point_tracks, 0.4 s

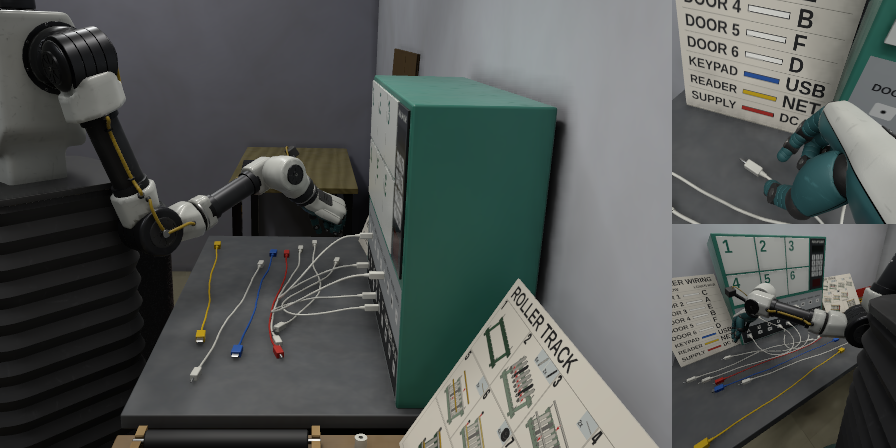R -22 13 1583, -8 68 73, 99 0 11, 10, tips 15 29 124, 15 66 125, 6 43 74, -10 40 66, -22 39 59. Base. Camera 1386, 2 -96 -28
0: (329.4, 192.6, 1.496)
1: (319.5, 228.4, 1.582)
2: (332.2, 228.3, 1.585)
3: (0.015, 0.029, 0.124)
4: (0.015, 0.066, 0.125)
5: (0.006, 0.043, 0.074)
6: (-0.010, 0.040, 0.066)
7: (-0.022, 0.039, 0.059)
base: (0.000, 0.000, 0.000)

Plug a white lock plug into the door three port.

0: (331.1, 214.8, 1.518)
1: (327.7, 242.4, 1.619)
2: (340.1, 243.1, 1.616)
4: (0.015, 0.065, 0.125)
7: (-0.021, 0.040, 0.059)
